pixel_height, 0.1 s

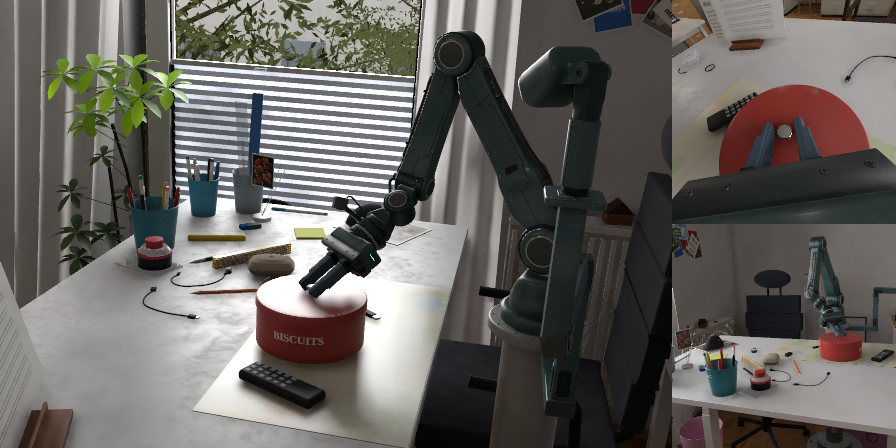R -16 552 1327, -71 57 -42, -51 0 86, 28. Camera 658, 2 31 95, 100 -5 0

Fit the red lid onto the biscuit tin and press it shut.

R317276122500500500500
